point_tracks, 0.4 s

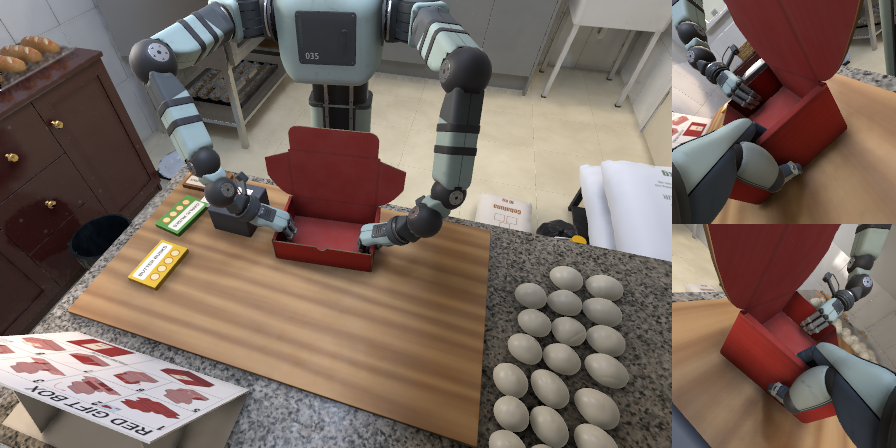R -133 20 961, 13 52 85, 97 10 -20, 3, tips 15 32 102, 18 48 104, 5 48 104, -10 49 102. L 90 53 935, 1 50 87, 98 17 -11, 3, tips 13 -27 103, 18 -43 104, 4 -42 105, -11 -43 102. Base. Camera 1514, -2 -67 -75
0: (270.1, 204.4, 0.859)
1: (278.6, 230.3, 0.963)
2: (287.2, 231.2, 0.958)
3: (0.015, 0.032, 0.102)
4: (0.018, 0.048, 0.104)
5: (0.005, 0.048, 0.104)
6: (-0.010, 0.049, 0.102)
10: (375.2, 220.1, 0.831)
11: (375.6, 245.3, 0.933)
12: (366.5, 243.7, 0.936)
13: (0.013, -0.027, 0.103)
14: (0.018, -0.043, 0.104)
15: (0.004, -0.042, 0.105)
16: (-0.011, -0.043, 0.102)
base: (0.000, 0.000, 0.000)

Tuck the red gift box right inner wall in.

0: (268.9, 204.5, 0.859)
1: (278.0, 230.4, 0.962)
2: (285.6, 231.3, 0.958)
3: (0.014, 0.031, 0.102)
5: (0.006, 0.049, 0.104)
6: (-0.011, 0.050, 0.102)
10: (374.4, 220.1, 0.831)
11: (374.4, 245.1, 0.934)
12: (366.4, 243.7, 0.936)
13: (0.013, -0.026, 0.103)
15: (0.005, -0.042, 0.105)
16: (-0.011, -0.044, 0.102)
